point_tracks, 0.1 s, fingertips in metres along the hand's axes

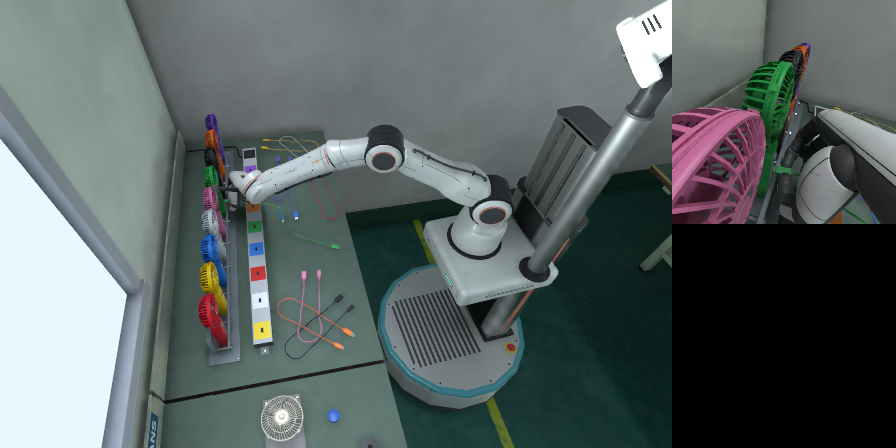R -389 -75 1467, -43 57 70, -14 -81 58, 0, tips 22 54 153, 27 80 156, 9 64 89, -15 61 79, -31 59 72. Base. Camera 1137, -1 -64 -77
0: (236.8, 181.1, 1.383)
1: (228.2, 204.5, 1.461)
2: (228.3, 200.2, 1.472)
3 thumb: (0.022, 0.054, 0.153)
4 index: (0.027, 0.080, 0.156)
5 middle: (0.009, 0.064, 0.089)
6 ring: (-0.015, 0.061, 0.079)
7 little: (-0.031, 0.059, 0.072)
base: (0.000, 0.000, 0.000)

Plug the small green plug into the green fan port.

0: (234.5, 181.9, 1.379)
1: (226.1, 205.3, 1.457)
2: (226.2, 201.0, 1.469)
3 thumb: (0.028, 0.076, 0.142)
4 index: (0.031, 0.056, 0.140)
6 ring: (-0.015, 0.062, 0.079)
7 little: (-0.031, 0.059, 0.071)
